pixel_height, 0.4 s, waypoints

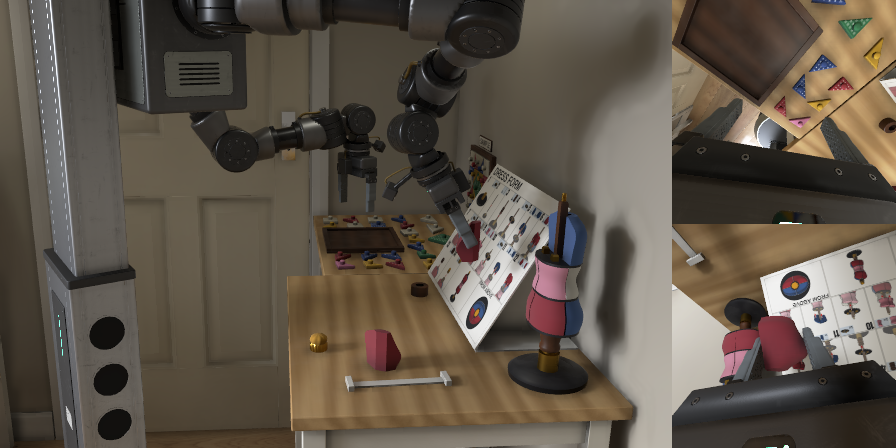R 235 348 1205, 49 87 0, -1 0 100, 51. L 54 415 1725, 0 100 0, 53 0 -85, 110. Base. Camera 556, 0 26 96, 100 -1 0

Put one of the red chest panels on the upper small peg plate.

R510217258500496499495 L355201141 B500500500
